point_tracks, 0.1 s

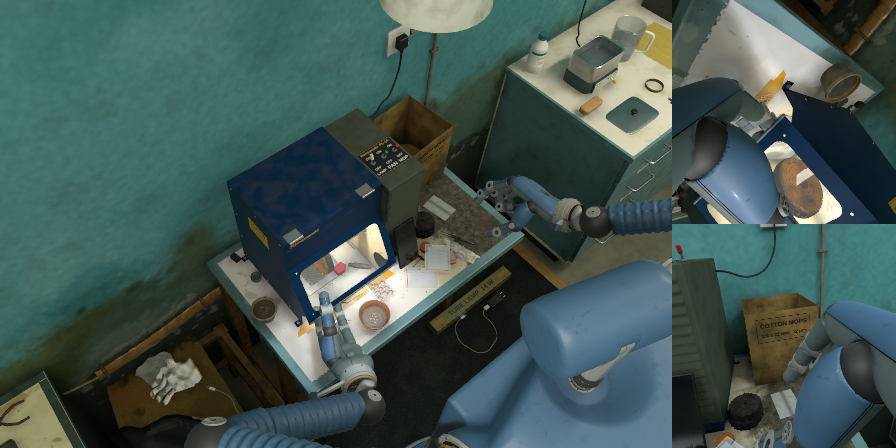R 433 -27 1789, -64 40 66, -22 -91 34, 49, tips 27 23 198, 27 126 200, 11 70 120, -18 65 107. L -35 218 1655, -26 -93 26, 8 -29 -95, 154, tips 27 17 196, 37 -174 196, 7 -168 200, -22 -169 193. Camera 1638, -1 -57 -82
0: (520.2, 195.9, 1.710)
1: (489.1, 224.8, 1.777)
2: (481.9, 202.8, 1.801)
3: (0.027, 0.023, 0.198)
4: (0.027, 0.126, 0.200)
5: (0.011, 0.070, 0.120)
6: (-0.018, 0.065, 0.107)
10: (333.7, 349.1, 1.624)
11: (323.9, 299.1, 1.573)
12: (320.0, 310.1, 1.738)
13: (0.027, 0.017, 0.196)
14: (0.037, -0.174, 0.196)
15: (0.007, -0.168, 0.200)
16: (-0.022, -0.169, 0.193)

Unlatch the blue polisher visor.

0: (520.3, 195.9, 1.710)
1: (489.2, 224.7, 1.777)
2: (482.0, 202.8, 1.801)
4: (0.026, 0.126, 0.200)
6: (-0.019, 0.064, 0.107)
10: (335.8, 356.5, 1.606)
11: (331.4, 308.0, 1.546)
12: (324.9, 312.4, 1.710)
13: (0.026, 0.017, 0.196)
14: (0.037, -0.165, 0.199)
16: (-0.022, -0.169, 0.194)
